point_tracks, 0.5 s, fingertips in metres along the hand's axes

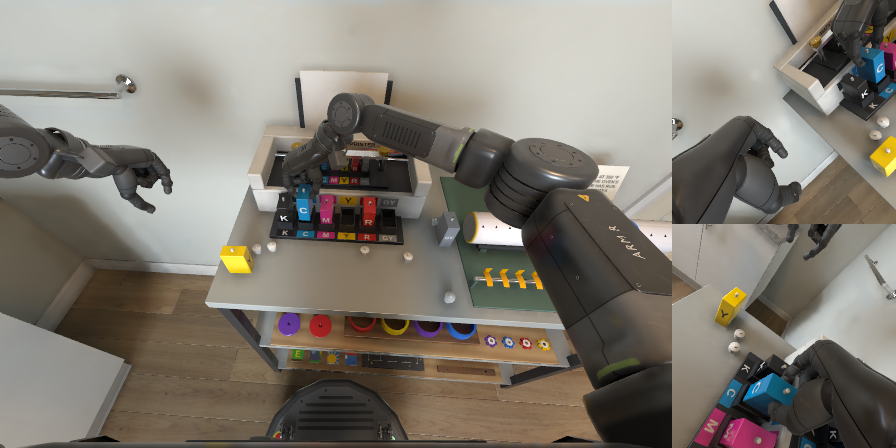R -76 -71 632, 0 62 78, -100 -6 4, 13, tips 15 27 124, 15 65 125, 7 45 63, -11 42 56, -22 41 51. L -341 -51 515, 1 62 78, -27 76 -60, 21, tips 15 -22 124, 15 -72 126, 7 -44 74, -10 -40 66, -21 -39 59. Base. Head 0 50. Camera 563, 0 -62 -78
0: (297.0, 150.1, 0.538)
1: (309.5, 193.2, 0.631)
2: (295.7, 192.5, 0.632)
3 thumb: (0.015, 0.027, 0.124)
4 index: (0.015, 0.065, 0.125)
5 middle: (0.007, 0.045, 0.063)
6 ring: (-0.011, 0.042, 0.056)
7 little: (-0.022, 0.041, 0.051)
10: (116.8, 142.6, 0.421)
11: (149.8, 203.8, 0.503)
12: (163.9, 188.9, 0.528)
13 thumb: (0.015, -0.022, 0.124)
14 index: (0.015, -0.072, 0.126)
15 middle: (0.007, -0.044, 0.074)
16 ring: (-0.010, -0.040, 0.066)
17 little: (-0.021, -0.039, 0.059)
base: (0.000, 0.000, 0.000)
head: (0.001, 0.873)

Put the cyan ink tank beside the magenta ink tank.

0: (297.1, 153.7, 0.544)
1: (307.3, 195.3, 0.638)
2: (298.9, 195.0, 0.639)
3 thumb: (0.015, 0.044, 0.119)
4 index: (0.018, 0.048, 0.120)
5 middle: (0.007, 0.044, 0.063)
10: (117.0, 142.5, 0.421)
11: (150.0, 203.7, 0.503)
12: (164.0, 188.9, 0.527)
13 thumb: (0.016, -0.022, 0.125)
14 index: (0.015, -0.071, 0.126)
16 ring: (-0.010, -0.041, 0.065)
17 little: (-0.022, -0.039, 0.060)
